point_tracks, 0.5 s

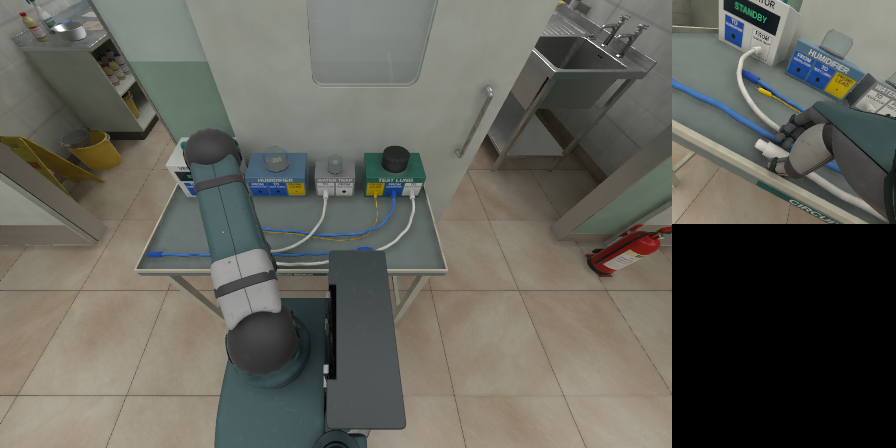R -285 136 963, -32 52 79, 2 -83 55, 26, tips 15 26 125, 24 67 126, 6 66 125. Base. Head -90 54. Camera 885, 0 -58 -81
0: (261.3, 245.0, 0.867)
1: (257.0, 265.2, 0.950)
2: (259.3, 253.9, 0.975)
3: (0.015, 0.026, 0.125)
4: (0.024, 0.067, 0.126)
5: (0.006, 0.066, 0.125)
base: (0.000, 0.000, 0.000)
head: (-1.570, 0.949)

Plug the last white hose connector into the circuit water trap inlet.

0: (261.8, 245.4, 0.874)
1: (257.5, 265.4, 0.956)
2: (259.7, 254.3, 0.981)
3: (0.015, 0.027, 0.125)
5: (0.006, 0.068, 0.126)
head: (-1.567, 0.949)
